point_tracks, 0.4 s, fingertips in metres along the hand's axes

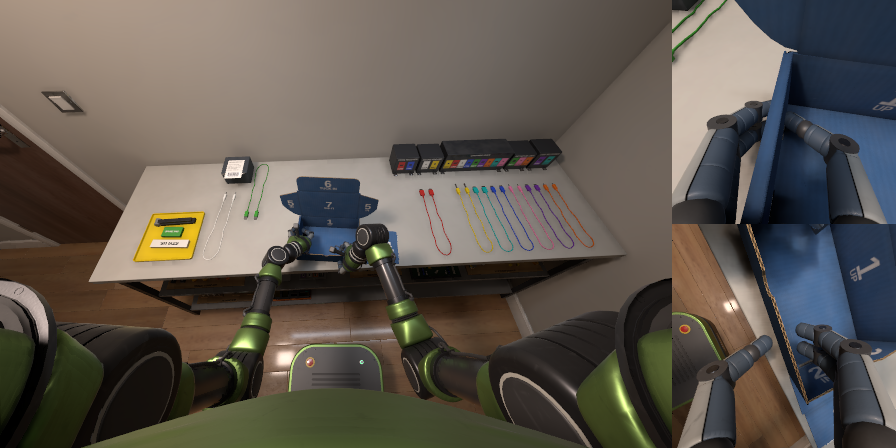R 22 126 900, -28 11 95, 28 -94 19, 26, tips 0 -22 145, 12 21 147, -12 22 147. L -143 28 1001, -6 -41 91, 100 -2 6, 3, tips 0 7 142, 12 -13 147, -12 -13 146. Base. Head 0 58. Camera 1696, 0 -53 -85
0: (352.2, 257.4, 0.786)
1: (339.2, 262.4, 0.896)
2: (342.6, 250.6, 0.904)
3 thumb: (0.000, -0.022, 0.145)
4 index: (0.012, 0.021, 0.147)
5 middle: (-0.012, 0.022, 0.147)
10: (298.2, 243.6, 0.892)
11: (303.4, 229.6, 1.002)
12: (297.8, 229.7, 1.000)
13 thumb: (0.000, 0.007, 0.142)
14 index: (0.012, -0.013, 0.147)
15 middle: (-0.012, -0.013, 0.146)
base: (0.000, 0.000, 0.000)
head: (0.000, 1.012)

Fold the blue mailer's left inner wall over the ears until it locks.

0: (352.1, 257.3, 0.786)
1: (339.7, 260.4, 0.897)
2: (342.0, 252.4, 0.903)
3 thumb: (0.000, -0.012, 0.143)
4 index: (0.012, 0.012, 0.145)
5 middle: (-0.012, 0.012, 0.145)
10: (298.4, 244.1, 0.892)
11: (303.4, 229.2, 1.001)
12: (298.4, 229.3, 1.000)
13 thumb: (0.000, -0.007, 0.134)
14 index: (0.012, 0.005, 0.138)
15 middle: (-0.012, 0.005, 0.138)
head: (0.003, 1.011)
